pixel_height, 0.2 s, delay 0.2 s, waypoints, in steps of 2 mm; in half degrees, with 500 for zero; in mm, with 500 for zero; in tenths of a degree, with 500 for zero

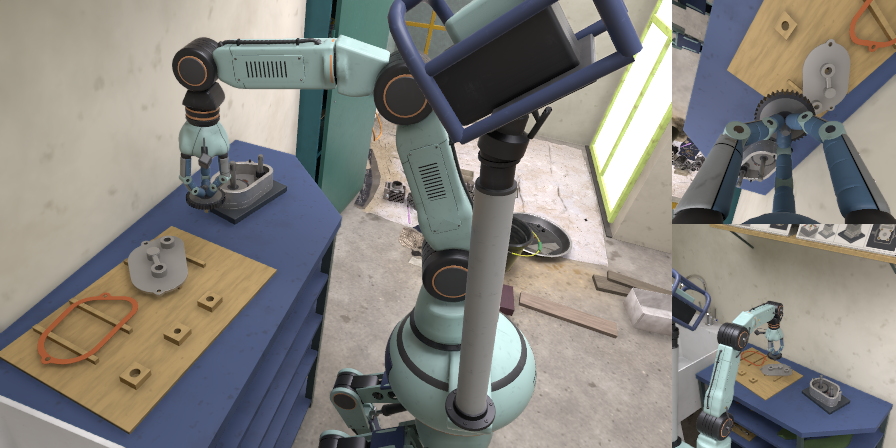R -202 536 816, -1 100 1, -96 -1 28, 4, tips 0 -8 146, 9 6 146, -10 6 147. Base. Camera 1607, 7 59 81, 99 -11 0

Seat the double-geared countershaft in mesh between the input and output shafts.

R216168536500513500517t500522486i473484478m528483477 B499500500
